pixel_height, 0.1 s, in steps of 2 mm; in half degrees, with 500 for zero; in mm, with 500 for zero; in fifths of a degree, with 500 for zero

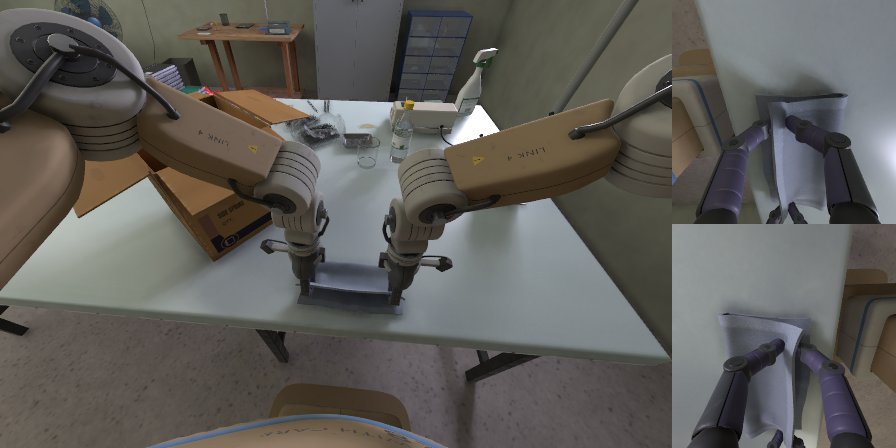R 124 497 241, 3 100 -1, -16 -1 -99, 0, tips 0 -6 147, 0 10 148. L -57 496 263, 0 100 0, 12 0 99, 0, tips 0 9 145, 0 -7 145. Head 5 48. Camera 1294, 0 75 67, 100 0 0

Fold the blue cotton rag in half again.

R391292398500499500501t500516492i500477489 L310283398t500489495i500516493
